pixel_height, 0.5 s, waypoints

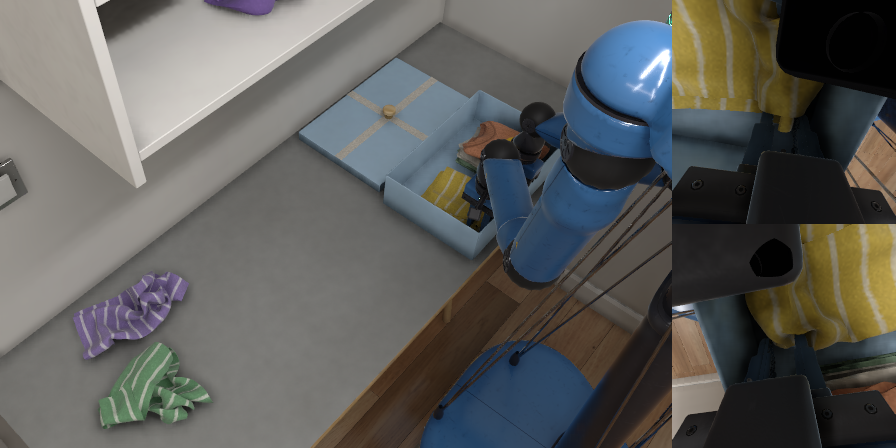R 413 1292 1092, -14 99 -11, -77 -4 64, 24. L 342 1292 1009, -2 100 3, 76 4 -64, 24. Base. Camera 1333, 1 79 61, 100 -1 0

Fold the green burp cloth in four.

R507163139503501499500 L473197140500496502500 B500500500
